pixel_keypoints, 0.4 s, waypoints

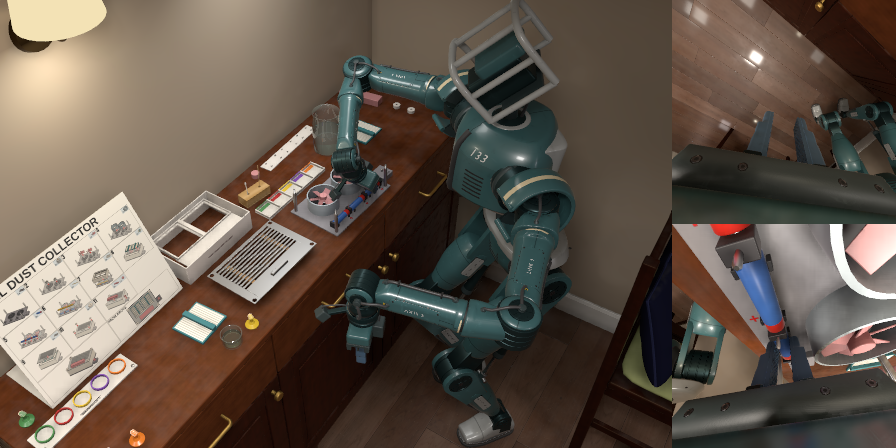R 100 -106 2019, 36 29 89, -80 -40 46, 17. L 59 276 1512, 3 72 70, 23 -68 69, 29. Base. Camera 1359, -4 -72 -70

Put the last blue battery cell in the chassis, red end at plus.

R519423501540450499526440502 L526636500 B500500500
